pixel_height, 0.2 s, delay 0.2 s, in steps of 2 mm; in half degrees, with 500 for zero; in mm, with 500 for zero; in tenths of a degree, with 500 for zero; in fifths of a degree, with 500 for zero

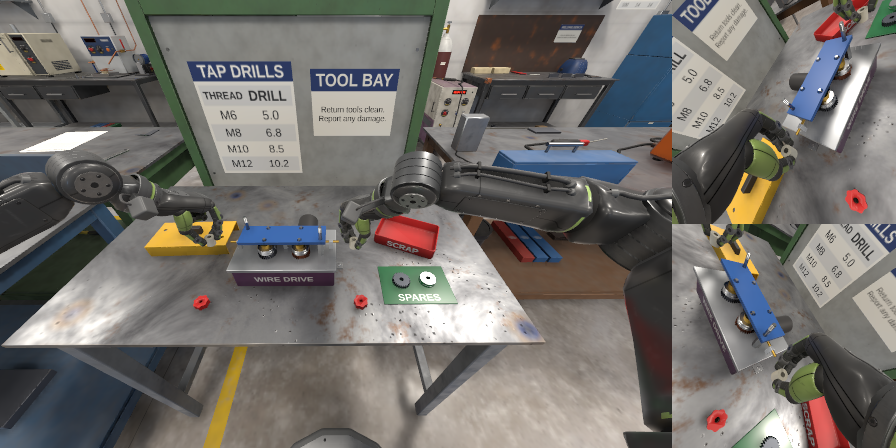R 41 356 366, 0 100 1, -58 -1 82, 12, tips 15 33 125, 24 60 125, 6 61 125, -10 41 58, -21 40 52. L -288 352 373, 0 100 1, -56 1 -83, 12, tips 15 -33 124, 24 -59 126, 6 -59 125, -10 -41 57, -22 -41 51. Base. Head 0 40. Camera 1319, 0 64 77, 100 0 0

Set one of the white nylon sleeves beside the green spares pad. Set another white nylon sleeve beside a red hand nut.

R360262445500500500488t501509497i499495498m500496499r499501499l500501499 L209261445500500500488t502488496i498508497m500504498r499499499l500500500 B500500500
